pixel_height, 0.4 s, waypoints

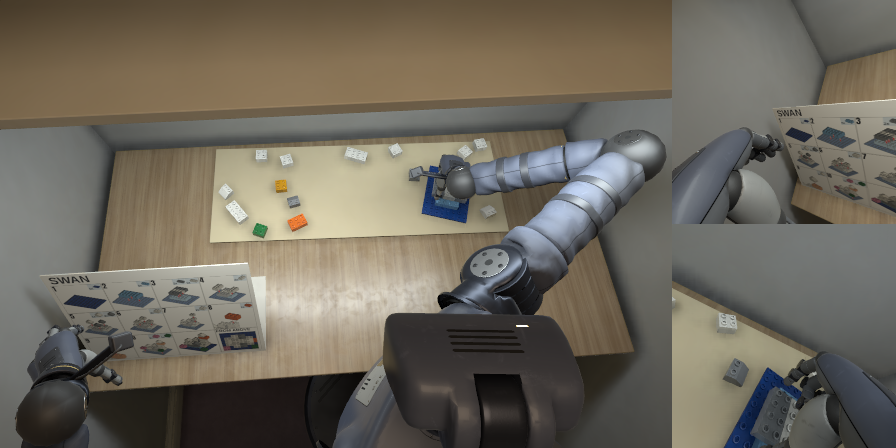R 304 1019 538, -1 100 0, 22 0 98, 51, tips 15 2 125, 15 91 126, 6 44 72, -10 41 61, -22 39 56. L -401 757 58, 0 100 0, 74 0 -68, 96, tips 15 12 123, 21 -106 124, 4 -106 125, -13 -107 122, -28 -104 102. Camera 1098, 2 93 37, 100 -2 0

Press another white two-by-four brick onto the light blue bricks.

R380187079501470508503t499498500i500502500m500500502r500500504l500500503 L094354340500500500500
